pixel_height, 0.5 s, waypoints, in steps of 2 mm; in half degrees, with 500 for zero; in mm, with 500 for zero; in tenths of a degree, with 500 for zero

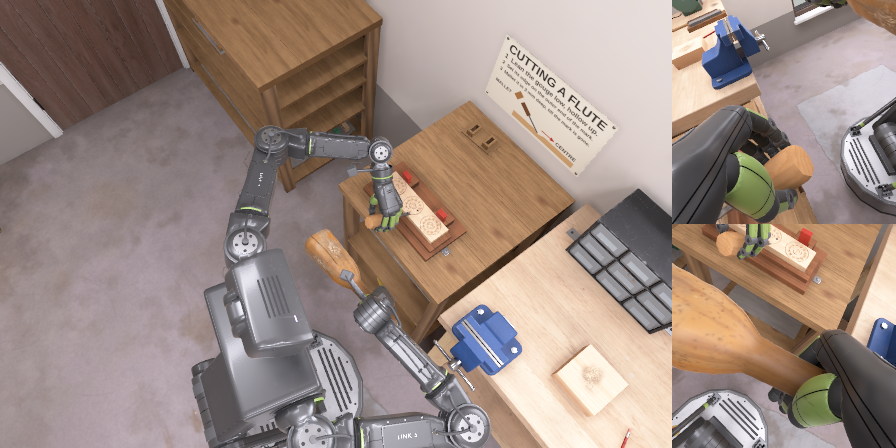R 43 1243 335, -40 92 0, 72 32 62, 0, tips 13 50 119, 20 41 122, 5 35 117, -11 44 118, -27 46 108. L 85 1304 605, -27 94 -20, -54 3 84, 32, tips 6 -22 124, 22 -69 125, 4 -70 125, -12 -69 122, -27 -68 109. Base. Camera 2278, -2 91 42, 100 2 0

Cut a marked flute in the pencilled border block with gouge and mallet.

R362304519502501501500t510529483i496471478m499500500r500500500l500500500 L373222489500492504485t505464487i498520494m501511496r500508498l500500500
